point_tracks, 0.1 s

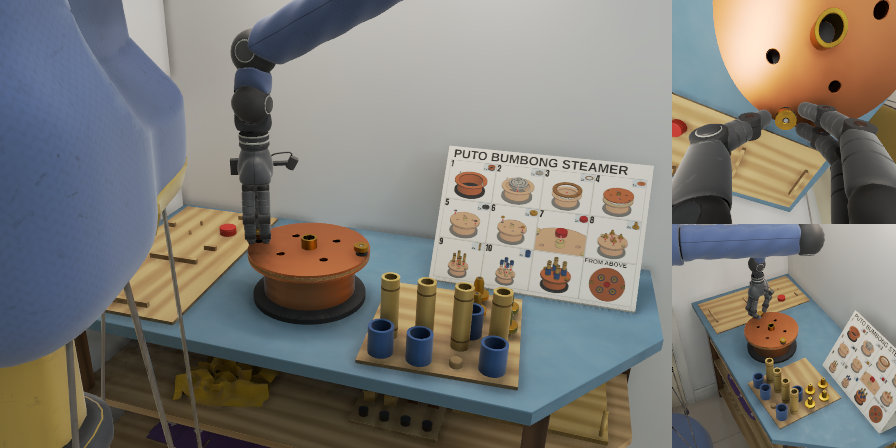R -160 10 1366, 0 92 40, 7 40 -91, 33, tips 0 -28 177, 15 27 178, -15 27 178. Base. Camera 696, 0 -92 -40
0: (255.0, 173.1, 1.319)
1: (258.5, 222.7, 1.391)
2: (257.5, 233.1, 1.342)
3: (0.000, -0.028, 0.177)
4: (0.015, 0.027, 0.178)
5: (-0.015, 0.027, 0.178)
base: (0.000, 0.000, 0.000)

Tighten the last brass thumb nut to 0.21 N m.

0: (254.5, 174.2, 1.320)
1: (254.6, 223.9, 1.391)
2: (260.5, 233.8, 1.345)
3: (0.000, -0.028, 0.176)
4: (0.015, 0.028, 0.178)
